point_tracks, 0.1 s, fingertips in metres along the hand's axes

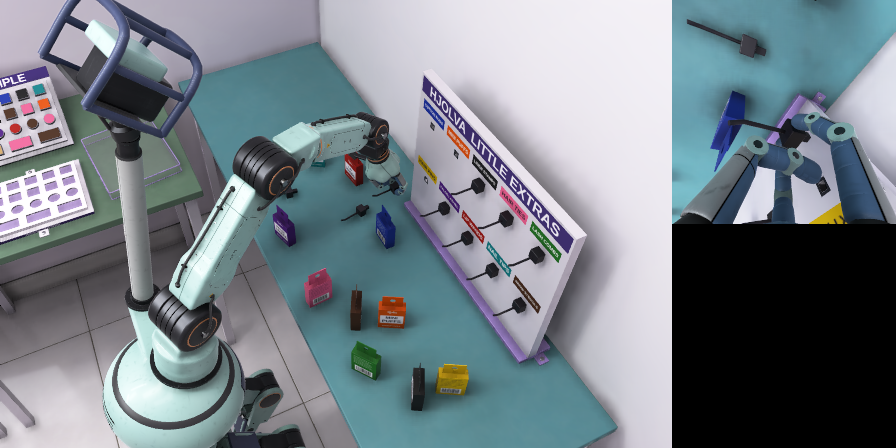R 149 -97 1762, 28 51 81, 85 -53 5, 30, tips 0 28 103, 18 9 147, -18 9 147. Base. Camera 2231, -2 -64 -76
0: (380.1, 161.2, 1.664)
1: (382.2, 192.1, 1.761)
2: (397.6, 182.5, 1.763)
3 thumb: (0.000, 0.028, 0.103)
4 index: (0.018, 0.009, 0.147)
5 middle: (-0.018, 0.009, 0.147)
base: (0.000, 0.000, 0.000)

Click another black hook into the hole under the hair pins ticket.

0: (390.3, 160.3, 1.624)
1: (395.1, 190.2, 1.721)
2: (406.1, 183.3, 1.721)
4 index: (0.004, 0.007, 0.142)
5 middle: (-0.005, 0.008, 0.142)
